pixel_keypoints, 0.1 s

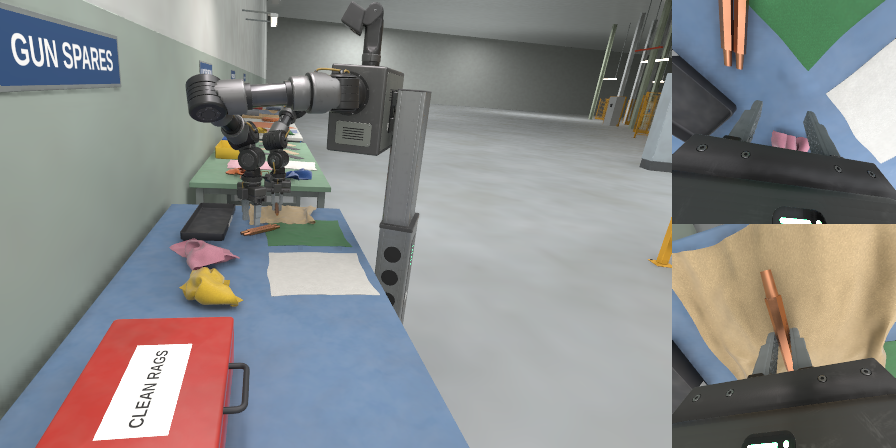R -255 -72 1782, -8 95 32, 98 2 17, 18. L -290 -16 1410, -8 95 31, 69 27 -67, 59. Base. Camera 1351, 7 -95 -32

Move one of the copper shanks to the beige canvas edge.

R441433502437474503443474502 L415440499 B500500500
